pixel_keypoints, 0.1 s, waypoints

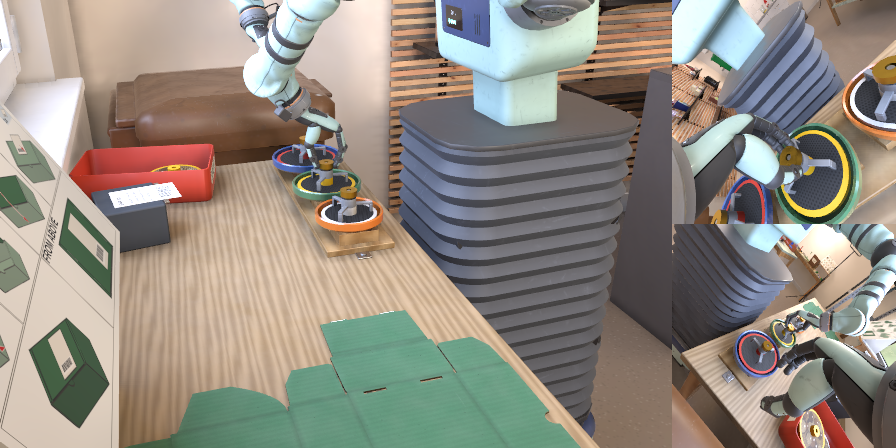R -143 -323 1501, 2 91 42, 41 38 -83, 42, tips 13 12 104, 20 67 105, 5 66 105. L -19 -118 1301, 2 90 43, -94 16 -29, 22, tips 13 -21 104, 21 -56 105, 5 -56 106. Base. Camera 529, -2 -91 -42

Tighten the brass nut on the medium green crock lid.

R431198500430277498439284502t500500500i499500499m500500500 L487315502482407506496406496t500498499i500501500m500501500 B500500500
